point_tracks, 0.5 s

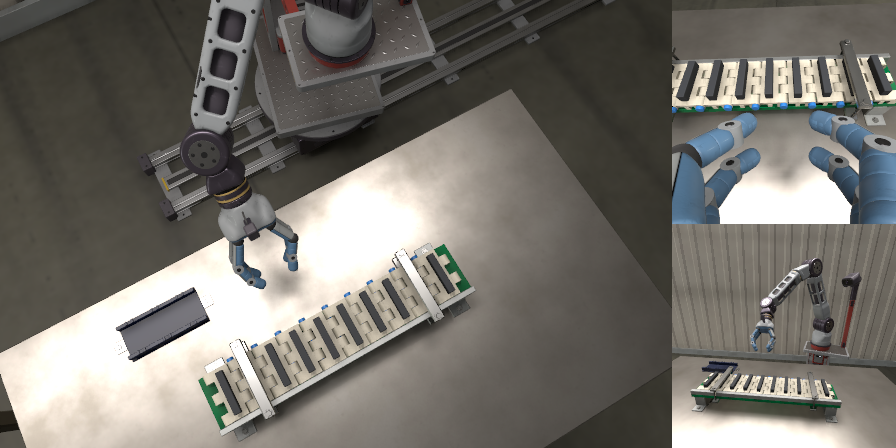R -112 79 941, 35 80 49, -88 46 -13, 45, tips 18 -31 147, 18 30 147, -18 31 147, -18 -31 147. Base. Camera 1091, 0 -28 -96
0: (243.4, 212.7, 0.882)
1: (288.4, 258.5, 0.945)
2: (256.1, 275.6, 0.937)
3: (0.018, -0.031, 0.147)
4: (0.018, 0.030, 0.147)
5: (-0.018, 0.031, 0.147)
6: (-0.018, -0.031, 0.147)
base: (0.000, 0.000, 0.000)

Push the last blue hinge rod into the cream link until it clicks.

done
